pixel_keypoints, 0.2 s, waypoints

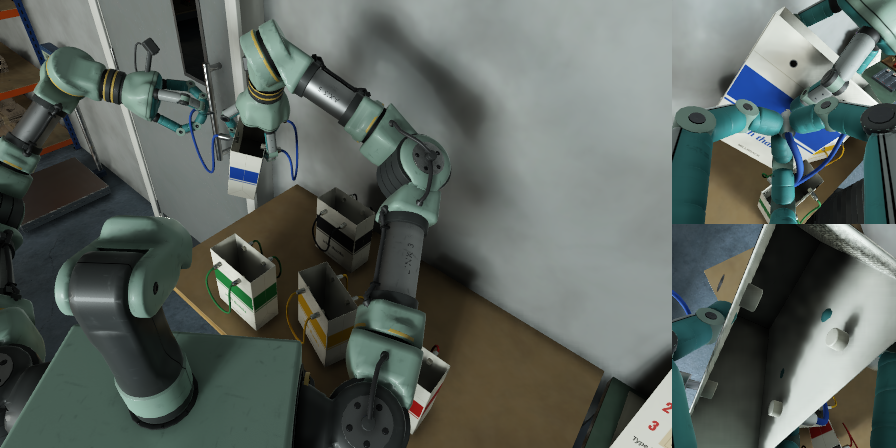R -153 -172 854, -23 35 91, 96 23 16, 68, tips 0 -49 146, 35 21 146, -28 23 144. L -251 -219 835, 93 19 32, 32 6 -95, 6, tips 0 13 132, 8 -5 133, -9 -6 133. Base. Camera 1801, 6 -73 -68

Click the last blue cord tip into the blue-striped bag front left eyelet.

R428316499404363501440377498t500511499i496491499m502496500 L313295493379318486378320493t500482487i478513478m523514477 B500500500
